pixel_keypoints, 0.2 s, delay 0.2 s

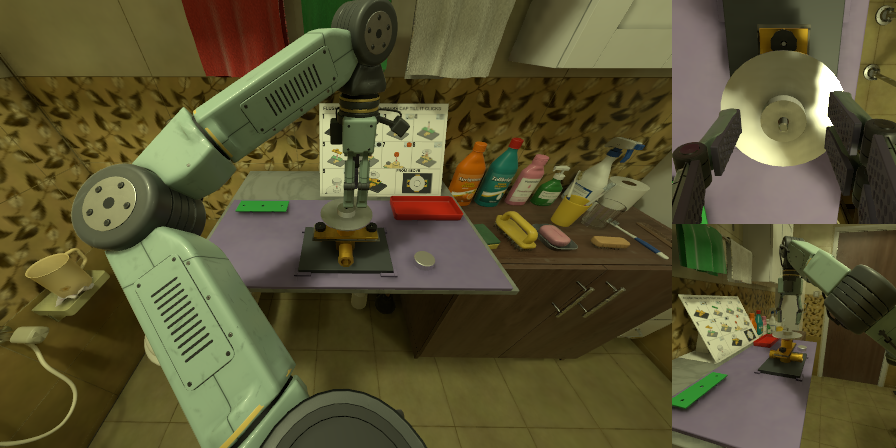R 38 -70 462, 1 76 65, -1 65 -76, 60. Base. Camera 438, 0 -76 -65

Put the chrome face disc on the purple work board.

R514377535510447529511478534 B500500500
